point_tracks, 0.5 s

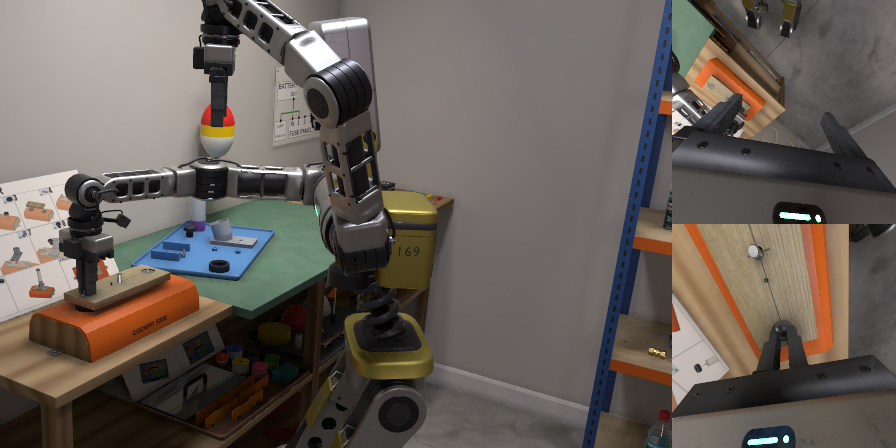R -518 133 1512, -7 96 27, 85 20 -48, 12. L -204 -191 1266, -7 96 28, 10 29 -95, 110. Base. Camera 696, 7 -96 -28
0: (84.9, 231.8, 1.480)
1: (81.2, 285.2, 1.520)
2: (91.7, 288.8, 1.504)
10: (219.8, 43.2, 1.233)
11: (215.9, 119.3, 1.204)
12: (220.1, 108.8, 1.328)
base: (0.000, 0.000, 0.000)

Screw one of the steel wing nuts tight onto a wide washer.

0: (84.5, 231.1, 1.480)
1: (76.4, 282.8, 1.527)
2: (95.8, 289.7, 1.498)
10: (219.7, 43.2, 1.233)
11: (215.7, 119.3, 1.205)
12: (220.0, 108.8, 1.329)
